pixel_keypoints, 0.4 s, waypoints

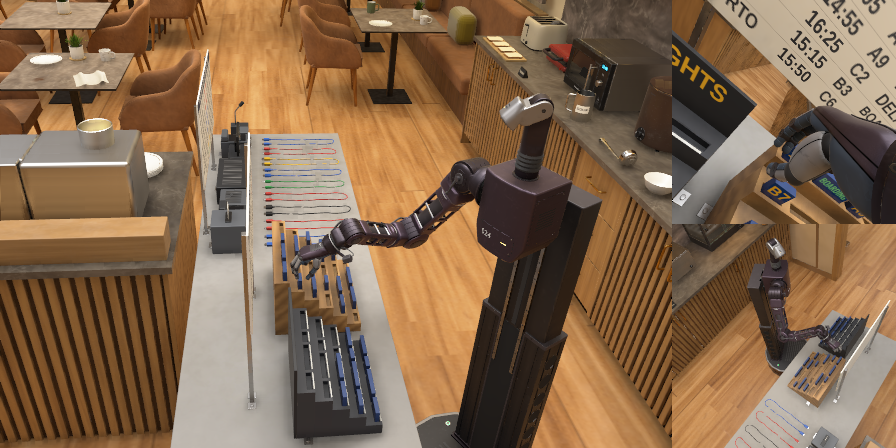R -99 153 1846, -31 82 48, -94 -20 -26, 20, tips 13 23 105, 20 55 105, 5 56 106, -8 34 55, -18 32 50. Base. Camera 1379, 4 -84 -54

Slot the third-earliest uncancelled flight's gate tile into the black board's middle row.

R475530534472579533456574532t500500500i500500500m500500500r500500500l500500500 B500500500
